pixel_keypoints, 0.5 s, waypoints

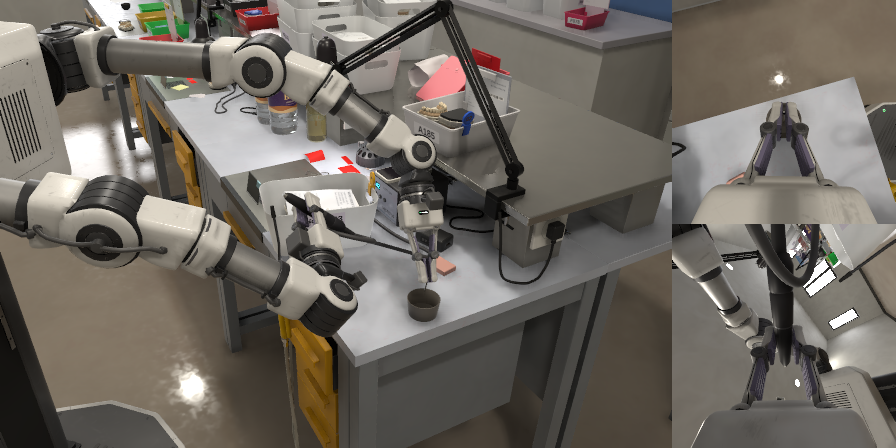R -50 -27 1022, -17 -66 73, -67 62 41, 20. L 164 91 1091, 10 99 -11, -99 9 -12, 4. Camera 738, -1 -85 -52

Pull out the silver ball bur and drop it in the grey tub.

R480549500473468504466480496 L581503519583600520593599519
